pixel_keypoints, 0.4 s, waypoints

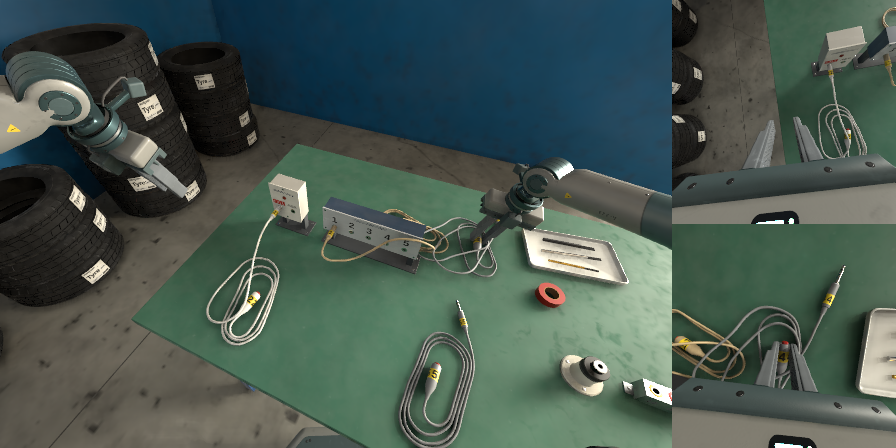R 404 38 814, -13 52 85, 93 36 -8, 19. L -351 -79 615, 8 37 93, 91 35 -22, 34. Base. Camera 653, 0 -66 -75

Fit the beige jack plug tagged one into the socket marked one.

R668483497632513498651523497 L295394500 B500500500
